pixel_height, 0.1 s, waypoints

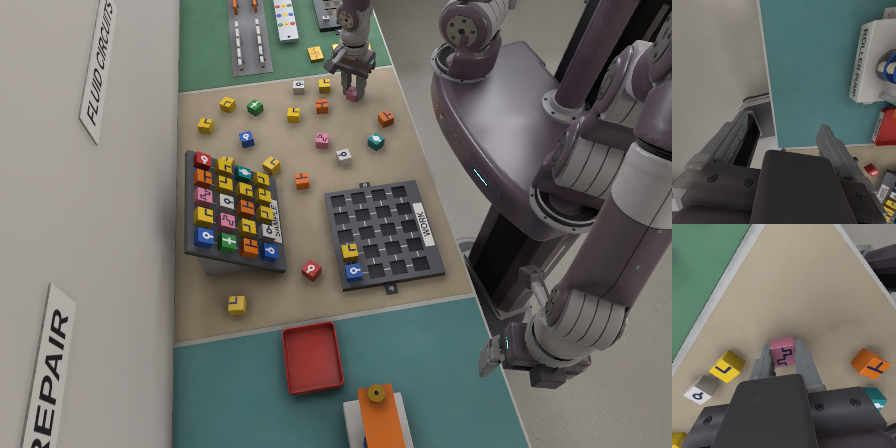R 28 846 955, 0 100 0, 88 0 -48, 29. L 255 701 195, 0 100 1, -100 0 9, 94. Base. Camera 868, -2 84 54, 100 2 0

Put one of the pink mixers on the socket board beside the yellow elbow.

R353088030500500500471 L519368167500500500500 B500500500
